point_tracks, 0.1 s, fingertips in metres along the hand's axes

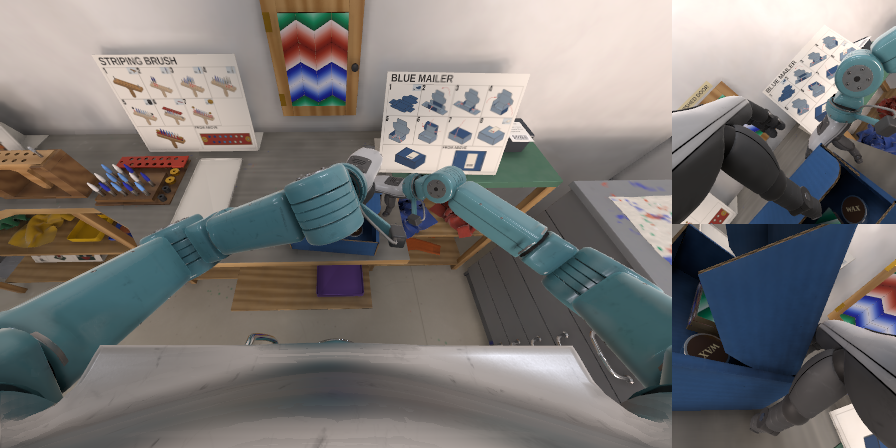R 109 -61 664, -17 41 90, -77 -63 14, 80, tips 15 -1 125, 21 94 126, 4 94 125. L 58 -68 441, 12 24 96, -31 93 -19, 96, tips 15 8 124, 21 -103 125, 4 -102 125. Base. Head 0 57. Camera 582, 0 -54 -84
0: (387.4, 178.7, 0.557)
1: (385.3, 212.9, 0.657)
2: (358.8, 192.2, 0.671)
3 thumb: (0.015, -0.001, 0.125)
4 index: (0.021, 0.094, 0.126)
5 middle: (0.004, 0.094, 0.125)
10: (365.3, 156.3, 0.325)
11: (355.9, 215.4, 0.430)
12: (372.7, 162.4, 0.452)
13 thumb: (0.015, 0.008, 0.124)
14 index: (0.021, -0.103, 0.125)
15 middle: (0.004, -0.102, 0.125)
base: (0.000, 0.000, 0.000)
head: (0.002, 0.999)

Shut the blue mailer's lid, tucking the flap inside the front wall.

0: (387.4, 178.6, 0.557)
1: (385.3, 212.8, 0.657)
2: (358.8, 192.2, 0.671)
4 index: (0.022, 0.094, 0.126)
10: (367.1, 148.3, 0.339)
11: (356.4, 209.3, 0.439)
12: (372.1, 161.7, 0.467)
13 thumb: (0.015, 0.003, 0.124)
14 index: (0.022, -0.099, 0.125)
15 middle: (0.004, -0.099, 0.125)
head: (0.003, 0.998)
